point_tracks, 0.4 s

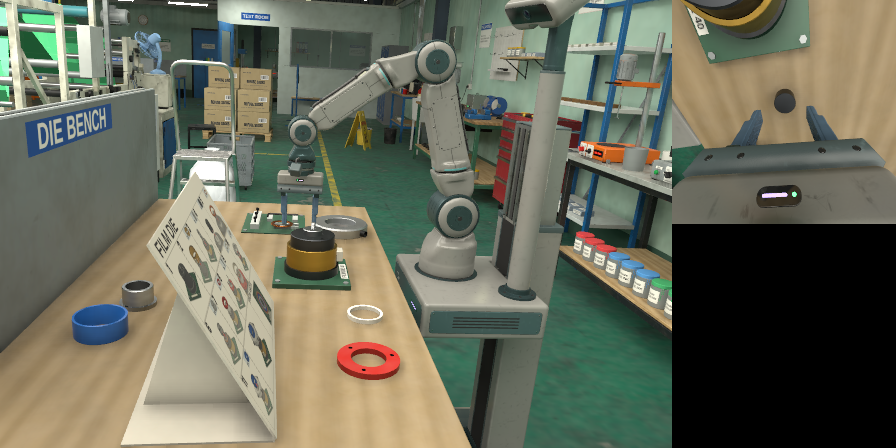R -94 -12 1403, -6 96 28, -100 -5 -1, 64. Base. Camera 471, 6 -96 -28
0: (300.0, 171.9, 1.369)
1: (314.6, 219.2, 1.404)
2: (281.8, 217.4, 1.403)
base: (0.000, 0.000, 0.000)

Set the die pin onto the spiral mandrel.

0: (299.2, 178.1, 1.378)
1: (313.7, 224.7, 1.415)
2: (281.0, 223.5, 1.409)
